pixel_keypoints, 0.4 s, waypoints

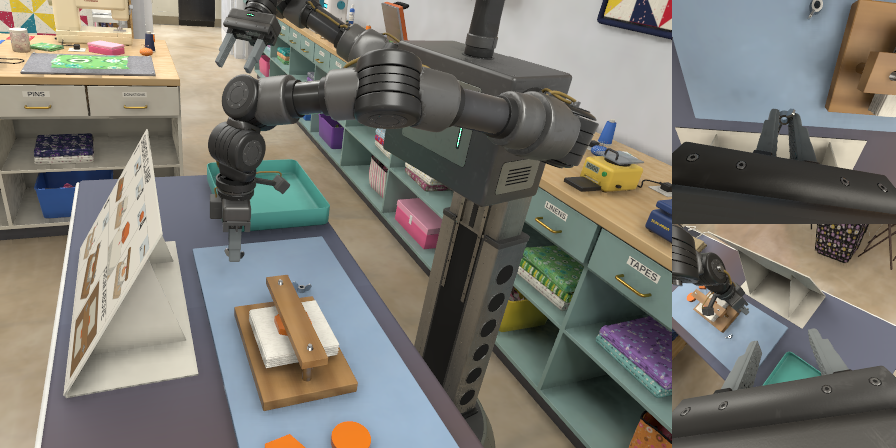R -215 -342 1110, -36 90 -25, -91 -28 31, 61. L -191 52 978, -11 88 46, 21 48 -85, 14. Base. Camera 628, 10 -87 -47

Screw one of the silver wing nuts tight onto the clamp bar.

R421192500415264500383254500 L433450428430547438431538428 B500500500
